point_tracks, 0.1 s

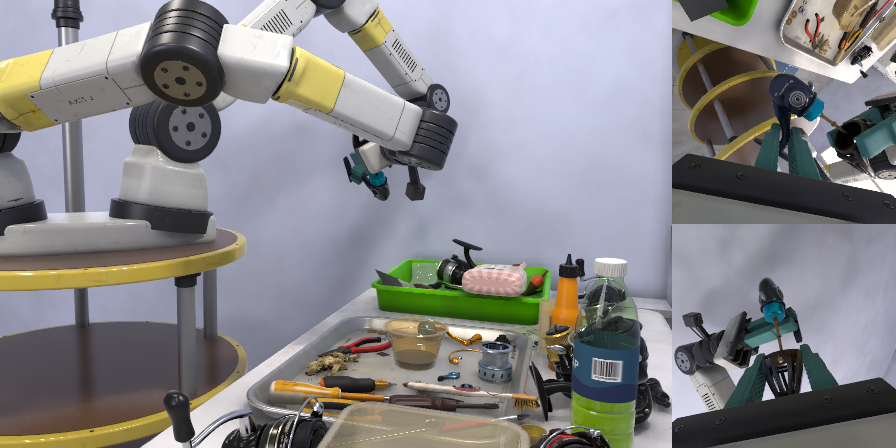R 62 -137 1133, -27 -5 96, -85 49 -21, 45. L 45 -100 1209, -60 63 -49, 10 -55 -83, 13. Camera 314, 1 -99 -12
0: (391.1, 145.1, 1.018)
1: (382.7, 141.3, 1.140)
2: (353.4, 157.8, 1.127)
10: (391.1, 138.3, 1.268)
11: (358.9, 167.3, 1.195)
12: (356.8, 177.7, 1.223)

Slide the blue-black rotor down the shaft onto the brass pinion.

0: (392.5, 150.0, 1.025)
1: (382.0, 146.8, 1.146)
2: (357.1, 160.8, 1.135)
10: (391.2, 138.2, 1.269)
11: (358.6, 169.3, 1.201)
12: (357.3, 175.5, 1.218)
